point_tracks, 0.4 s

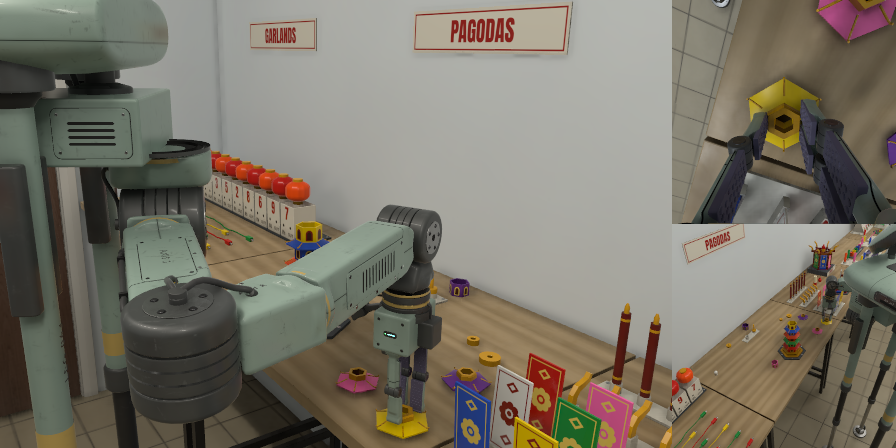R 92 248 868, 0 96 27, 54 -23 81, 31. Base. Camera 507, 1 -96 -27
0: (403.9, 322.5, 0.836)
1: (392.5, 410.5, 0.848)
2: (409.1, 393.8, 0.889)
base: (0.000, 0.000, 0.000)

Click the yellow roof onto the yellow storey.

0: (402.6, 299.6, 0.834)
1: (396.4, 383.4, 0.858)
2: (403.3, 377.0, 0.875)
